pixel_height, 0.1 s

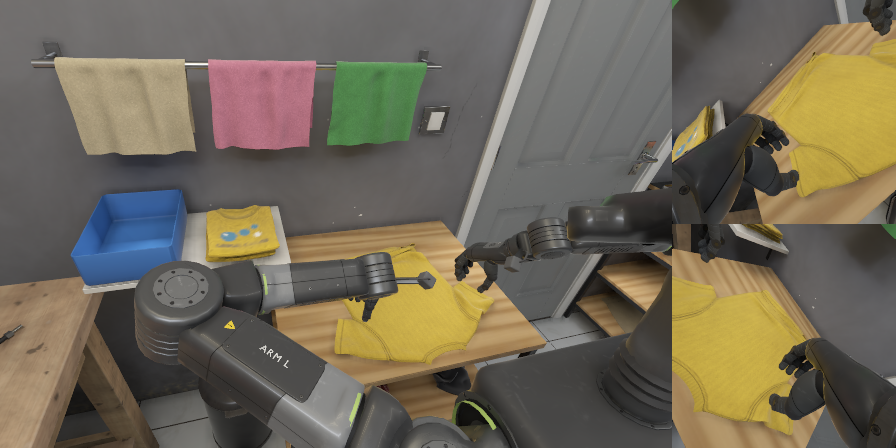R 376 600 623, 0 100 0, -67 0 74, 39, tips 15 20 124, 21 74 126, 4 74 126, -13 75 122, -28 77 109. L 101 602 530, 0 100 0, 4 0 -100, 40, tips 15 -19 124, 21 -74 125, 4 -74 125, -13 -75 122, -28 -77 110. Base. Camera 731, 4 58 81, 100 -6 0

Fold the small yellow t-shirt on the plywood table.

R469280130500500500499t500500500i500499500m500500500l500500500 L363305129500500500501t500500500i500500500m500500500r500501500 B485500499
